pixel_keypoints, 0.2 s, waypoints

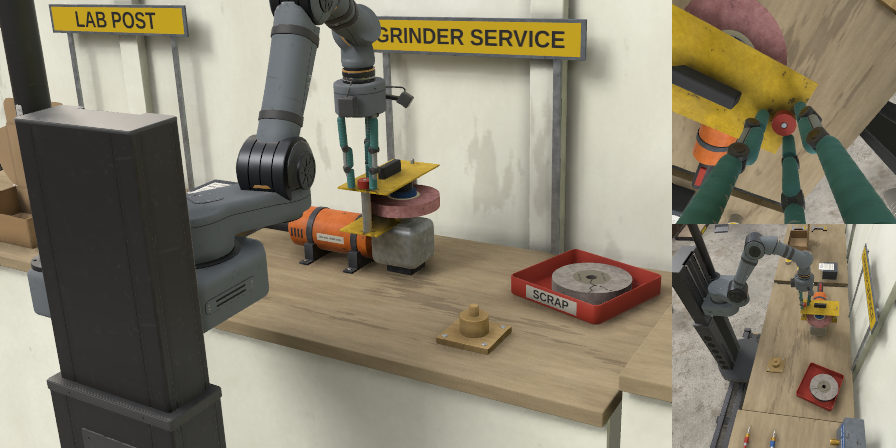R 57 -88 1842, 6 94 34, 59 24 -77, 38. Camera 753, -6 -94 -33

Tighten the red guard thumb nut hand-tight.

R524345500521429497534436503
